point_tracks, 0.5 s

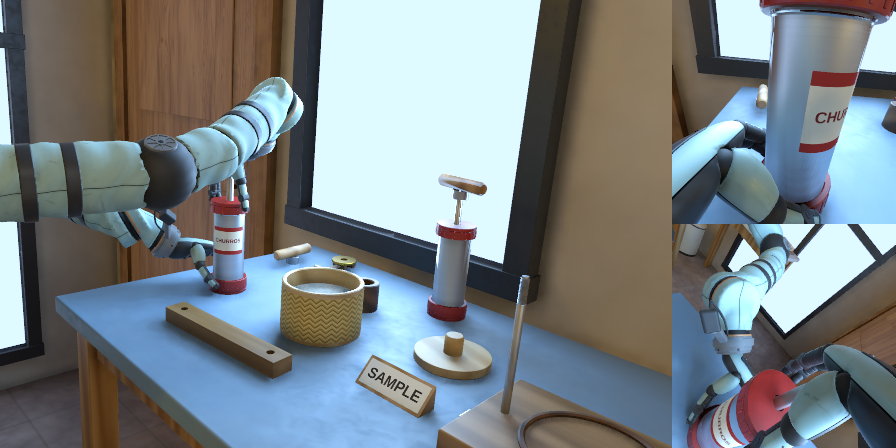R -192 -42 1026, -7 97 24, -74 -21 64, 78, tips 13 -6 105, 18 85 105, 3 84 105. L -205 102 1064, 64 75 -16, -44 19 -88, 61, tips 13 -4 104, 18 -77 105, 3 -78 105. Base. Camera 387, 7 -97 -24
0: (230.3, 132.8, 0.998)
1: (245.8, 204.8, 0.995)
2: (212.2, 194.9, 1.058)
3: (0.013, -0.006, 0.105)
4: (0.018, 0.085, 0.105)
5: (0.003, 0.084, 0.105)
10: (186.7, 229.3, 1.083)
11: (211.6, 283.5, 1.028)
12: (238.1, 271.8, 1.099)
13: (0.013, -0.004, 0.104)
14: (0.018, -0.077, 0.105)
15: (0.003, -0.078, 0.105)
base: (0.000, 0.000, 0.000)

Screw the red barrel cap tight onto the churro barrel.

0: (230.3, 132.7, 0.998)
1: (240.6, 203.1, 1.005)
2: (217.2, 196.3, 1.048)
3: (0.013, 0.014, 0.106)
4: (0.017, 0.071, 0.106)
5: (0.004, 0.074, 0.105)
10: (186.8, 229.3, 1.083)
11: (214.2, 282.4, 1.035)
12: (235.8, 272.8, 1.093)
13: (0.013, -0.030, 0.101)
14: (0.017, -0.060, 0.105)
15: (0.004, -0.069, 0.105)
